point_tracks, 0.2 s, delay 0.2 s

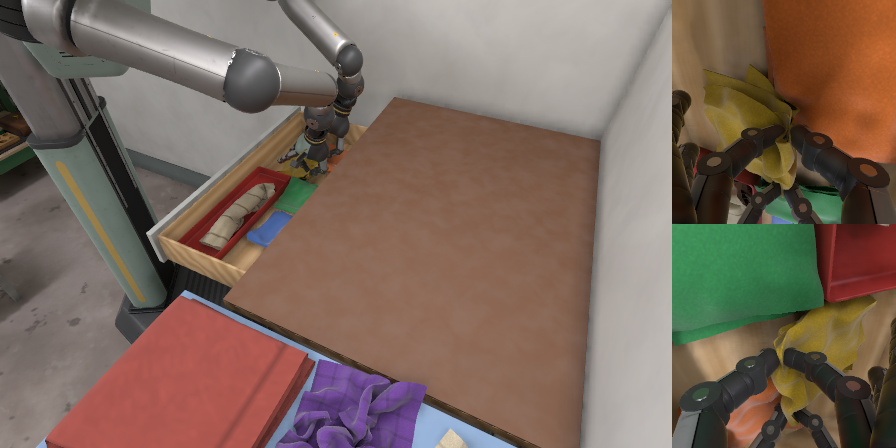R -78 -160 1171, -16 45 88, -86 -51 10, 0, tips 0 -12 144, 23 86 142, 0 5 146, -23 78 145. L -41 -217 1229, -34 70 63, 85 51 -10, 0, tips 0 12 144, 23 -78 145, 0 -6 146, -23 -78 145. Base. Camera 1429, -2 -71 -70
0: (313.0, 142.8, 1.066)
1: (311.3, 170.2, 1.170)
2: (305.5, 166.8, 1.172)
3: (0.000, -0.012, 0.144)
4: (0.023, 0.086, 0.142)
5: (0.000, 0.005, 0.146)
6: (-0.023, 0.078, 0.145)
10: (335.0, 119.1, 1.153)
11: (324.5, 154.3, 1.227)
12: (318.9, 151.0, 1.230)
13: (0.000, 0.012, 0.144)
14: (0.023, -0.078, 0.145)
15: (0.000, -0.006, 0.146)
16: (-0.023, -0.078, 0.145)
base: (0.000, 0.000, 0.000)

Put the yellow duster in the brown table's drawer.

0: (314.4, 143.4, 1.063)
1: (314.3, 171.4, 1.167)
2: (308.4, 168.3, 1.169)
3: (0.000, 0.002, 0.138)
4: (0.023, 0.087, 0.142)
5: (0.000, -0.016, 0.135)
10: (336.3, 119.0, 1.151)
11: (327.4, 155.2, 1.223)
12: (321.7, 152.2, 1.226)
13: (0.000, -0.001, 0.138)
15: (0.000, 0.015, 0.134)
